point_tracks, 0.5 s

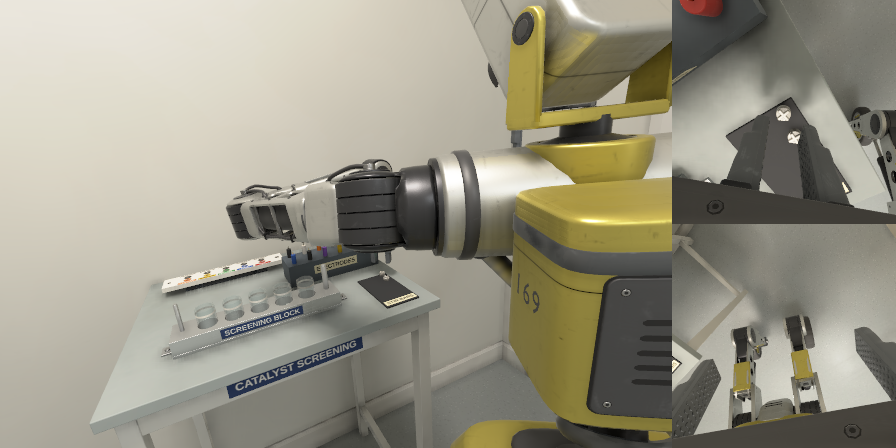R 439 -156 619, 11 96 27, 98 -6 -19, 110. L 112 82 743, 10 96 27, 91 1 -41, 25. Base. Camera 346, -11 -96 -27
0: (553.1, 84.3, 0.586)
1: (513.5, 150.6, 0.631)
2: (584.0, 143.9, 0.606)
10: (376.9, 209.2, 0.711)
11: (389.2, 256.9, 0.733)
12: (371.3, 255.8, 0.752)
base: (0.000, 0.000, 0.000)

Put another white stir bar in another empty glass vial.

0: (553.3, 84.0, 0.585)
1: (513.6, 150.4, 0.631)
2: (584.1, 143.6, 0.606)
10: (377.1, 221.6, 0.718)
11: (389.7, 268.1, 0.742)
12: (372.0, 267.0, 0.760)
